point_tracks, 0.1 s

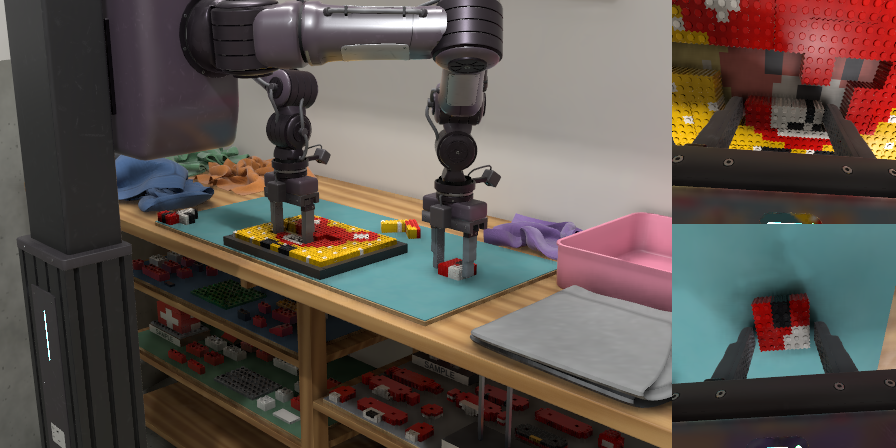R 205 72 1571, 2 96 28, 65 20 -73, 58. L -83 24 1732, 2 96 28, 66 19 -72, 80. Base. Camera 538, -2 -96 -28
0: (453.6, 197.7, 1.538)
1: (435.8, 259.0, 1.599)
2: (469.1, 269.4, 1.542)
10: (289.6, 174.6, 1.699)
11: (308.4, 240.6, 1.696)
12: (276.0, 230.2, 1.768)
base: (0.000, 0.000, 0.000)

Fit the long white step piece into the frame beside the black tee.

0: (453.5, 197.6, 1.538)
1: (444.0, 261.5, 1.585)
2: (460.3, 266.5, 1.557)
10: (289.5, 174.7, 1.699)
11: (309.2, 241.0, 1.694)
12: (275.0, 229.9, 1.770)
